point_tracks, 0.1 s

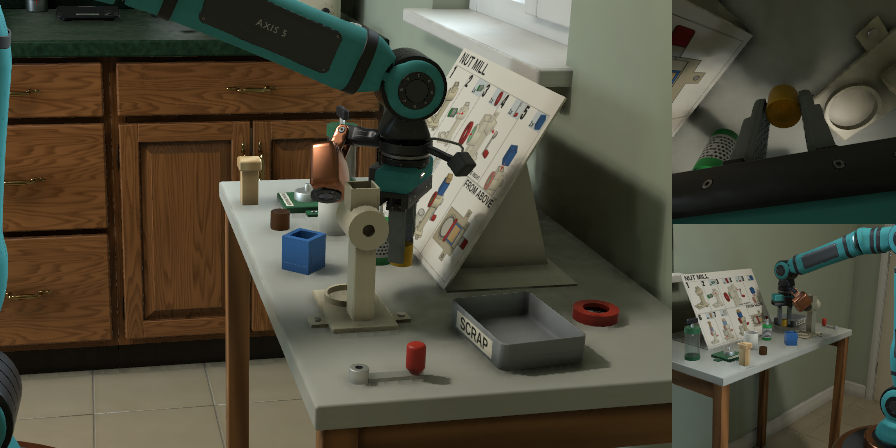R 87 34 1498, -3 95 30, -36 27 -89, 29. Camera 541, 3 -95 -30
0: (404.4, 161.4, 1.462)
1: (405.6, 243.1, 1.520)
2: (394.4, 253.8, 1.476)

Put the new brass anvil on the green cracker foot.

0: (404.3, 156.8, 1.461)
1: (404.4, 239.8, 1.515)
2: (395.5, 248.2, 1.480)
